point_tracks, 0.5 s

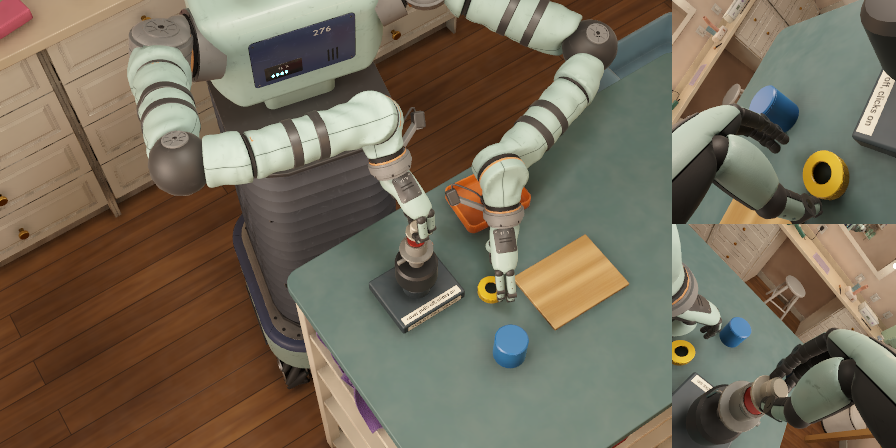R 126 4 1574, 7 53 85, 49 72 -49, 13, tips 13 26 104, 19 53 105, 4 51 105. L 275 91 1703, 7 52 85, -14 -84 53, 59, tips 13 -4 104, 17 -75 105, 3 -75 105. Camera 1565, -7 -52 -85
0: (415.3, 182.5, 1.472)
1: (409.9, 217.7, 1.582)
2: (421.1, 233.1, 1.566)
3: (0.013, 0.026, 0.104)
4: (0.019, 0.053, 0.105)
5: (0.004, 0.051, 0.105)
10: (502.5, 240.7, 1.601)
11: (492.2, 256.9, 1.724)
12: (502.6, 297.0, 1.682)
13: (0.013, -0.004, 0.104)
14: (0.017, -0.075, 0.105)
15: (0.003, -0.075, 0.105)

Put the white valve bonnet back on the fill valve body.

0: (414.3, 189.5, 1.486)
1: (411.1, 226.8, 1.593)
2: (418.0, 236.3, 1.583)
3: (0.015, 0.038, 0.100)
4: (0.017, 0.045, 0.103)
5: (0.003, 0.047, 0.104)
10: (502.5, 240.7, 1.601)
11: (492.1, 256.8, 1.724)
12: (502.6, 297.1, 1.682)
